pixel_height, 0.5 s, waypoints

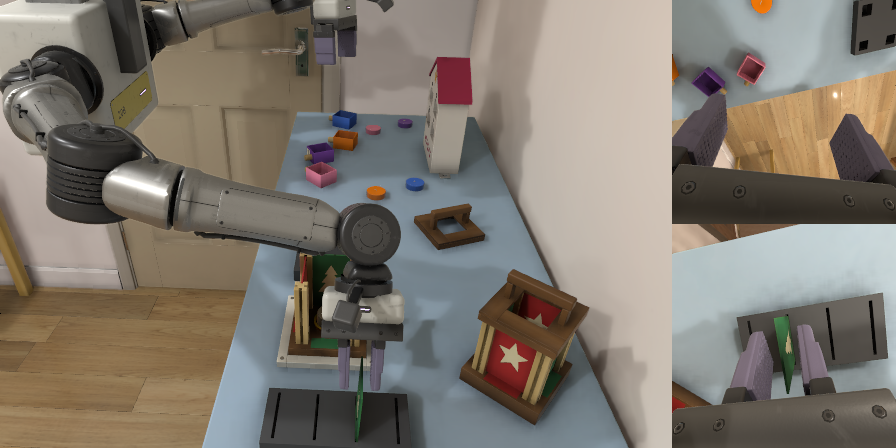R 36 501 424, -3 86 -51, -100 0 5, 26. L 6 294 1062, 5 99 -14, -40 -10 -91, 94. Base. Camera 617, 1 55 83, 100 -1 0

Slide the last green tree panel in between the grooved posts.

R359379108500500500474 L336053323 B500500500
